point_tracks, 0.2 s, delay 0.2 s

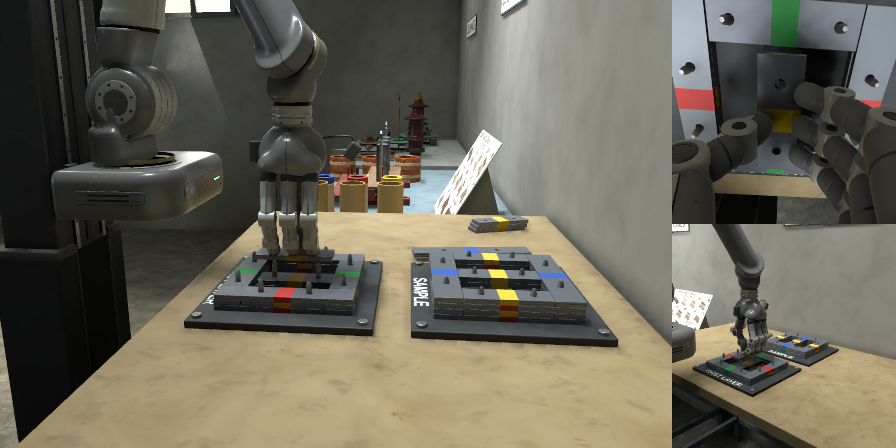R -64 24 925, 1 97 24, -10 24 -97, 15, tips 0 -22 176, 30 17 178, 0 17 178, -30 16 178. Base. Camera 334, -1 -97 -24
0: (292.1, 161.2, 0.896)
1: (295.8, 235.5, 0.942)
2: (291.9, 241.5, 0.908)
3: (0.000, -0.022, 0.176)
4: (0.030, 0.017, 0.178)
5: (0.000, 0.017, 0.178)
6: (-0.030, 0.016, 0.178)
base: (0.000, 0.000, 0.000)

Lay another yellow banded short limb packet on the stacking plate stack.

0: (292.2, 169.2, 0.899)
1: (295.1, 244.1, 0.938)
2: (292.8, 247.8, 0.918)
3: (0.000, 0.001, 0.166)
4: (0.030, 0.006, 0.174)
5: (0.000, 0.005, 0.173)
6: (-0.030, 0.004, 0.174)
